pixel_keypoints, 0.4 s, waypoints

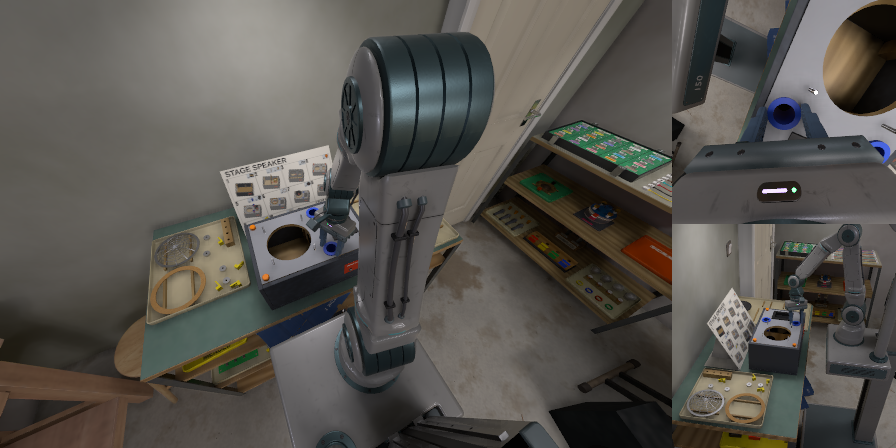R -16 70 684, -12 74 66, -81 -46 37, 48. Base. Camera 1599, 0 -64 -77

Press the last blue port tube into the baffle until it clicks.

R497494519501544520486530514 B500500500
